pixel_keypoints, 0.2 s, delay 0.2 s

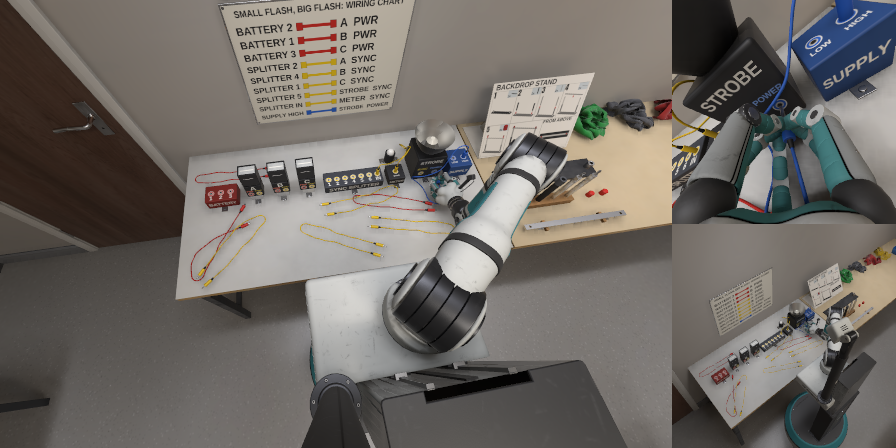R 417 -181 1132, -14 -67 73, 6 73 68, 8, tips 0 -7 140, 9 -3 140, 13 7 142, -13 7 142, -9 -3 141. Base. Camera 1741, 0 -44 -90

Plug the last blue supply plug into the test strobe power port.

R612456503601424499599436506t500515488i473509477m476477472r524478473l528509475 B500500500
